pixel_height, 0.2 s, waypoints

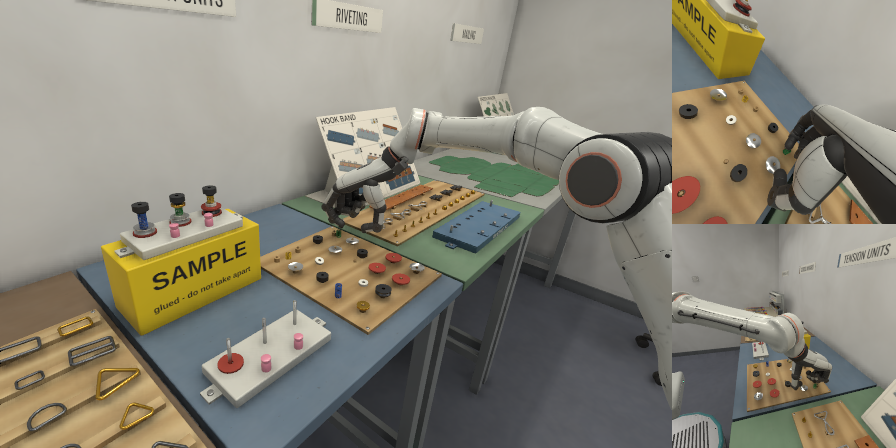R 61 405 838, 0 100 0, -92 0 38, 24, tips 24 35 155, 24 99 157, 9 62 105, -14 57 94, -30 56 85. Camera 441, 2 42 91, 100 -5 0

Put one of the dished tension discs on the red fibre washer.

R351233026500500500499t500500500i500500500m500499500r500500499l500500500
